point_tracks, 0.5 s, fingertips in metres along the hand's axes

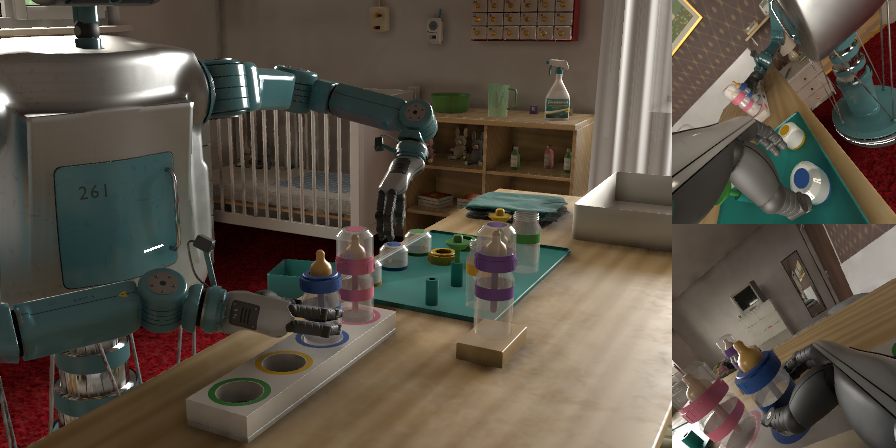R -23 126 1151, 75 8 66, 63 19 -75, 48, tips 15 14 125, 23 77 125, 5 78 125. L 109 8 1560, 1 97 26, 40 -24 89, 70, tips 16 -4 124, 21 -90 125, 4 -89 125. Base. Camera 1291, -1 -97 -25
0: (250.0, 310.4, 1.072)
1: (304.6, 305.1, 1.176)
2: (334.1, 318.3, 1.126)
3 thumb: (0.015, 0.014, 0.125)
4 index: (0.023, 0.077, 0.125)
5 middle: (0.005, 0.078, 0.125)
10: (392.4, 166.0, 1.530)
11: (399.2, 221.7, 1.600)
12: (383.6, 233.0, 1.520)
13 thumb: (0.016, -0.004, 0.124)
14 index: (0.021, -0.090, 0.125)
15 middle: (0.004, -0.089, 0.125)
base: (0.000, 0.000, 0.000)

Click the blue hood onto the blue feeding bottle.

0: (250.0, 310.4, 1.072)
1: (307.6, 306.4, 1.171)
2: (330.7, 316.7, 1.131)
3 thumb: (0.021, 0.062, 0.107)
4 index: (0.021, 0.048, 0.117)
5 middle: (0.005, 0.063, 0.122)
10: (392.5, 170.1, 1.533)
11: (399.6, 225.3, 1.604)
12: (384.2, 237.1, 1.525)
14 index: (0.021, -0.089, 0.125)
15 middle: (0.004, -0.090, 0.125)
